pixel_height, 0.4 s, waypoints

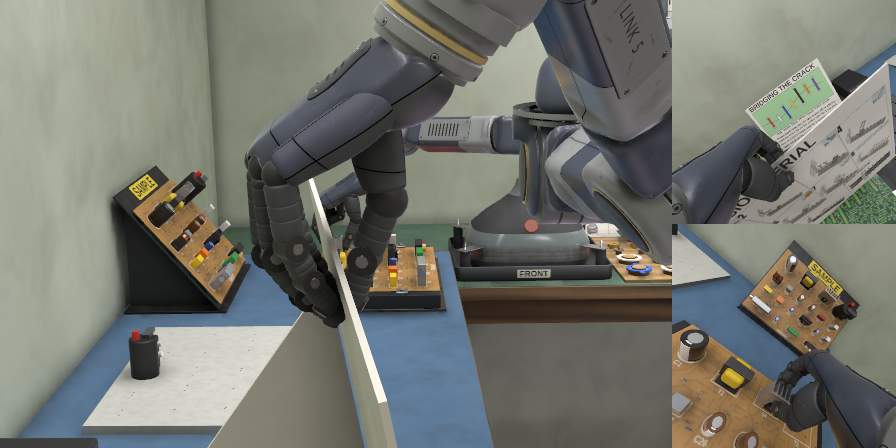R -13 455 1817, -5 100 1, -100 -5 4, 13, tips 16 32 124, 23 60 125, 7 59 125, -10 43 56, -22 42 51. L -4 155 518, 6 99 8, 100 -5 -7, 0, tips 15 -39 124, 20 -52 125, 5 -50 124, -12 -48 122, -28 -50 109. Base. Camera 531, -1 22 97, 100 3 0

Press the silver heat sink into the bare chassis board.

R336242075499500499487t503525491i498488495m499488494r500500500l501499501 L334282378500500500500t501467482i498523486m500510494r501504498l500500500 B500500500
